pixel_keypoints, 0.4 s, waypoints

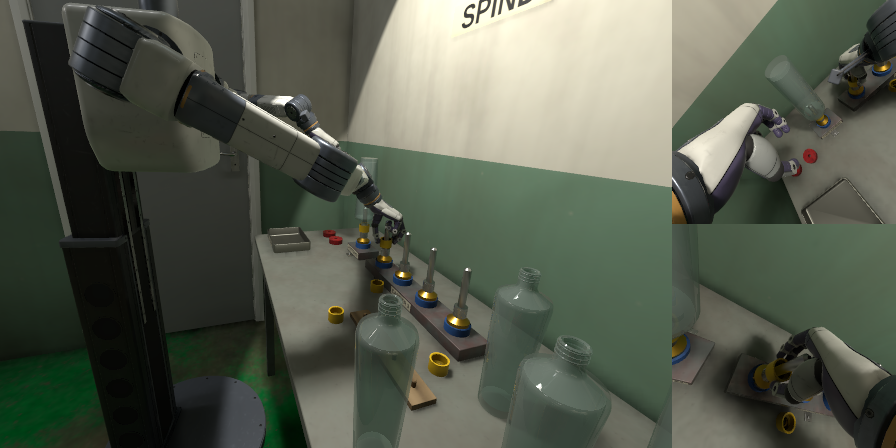R 160 49 960, -2 95 31, 99 -3 15, 35, tips 15 20 124, 24 70 125, 6 70 125, -10 43 56, -22 42 50. L -31 -202 1085, -4 95 30, -99 0 -15, 44, tips 16 -17 124, 24 -76 125, 6 -77 125, -10 -40 66, -21 -39 59. Base. Camera 1166, 4 -95 -30

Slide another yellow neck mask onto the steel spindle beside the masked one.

R555420459539479464564479461t500489500i500515500m500514500r500498509l500498507 L492362500482414500499415500t500500500i500500500m500500500r500500500l500500500 B500500500
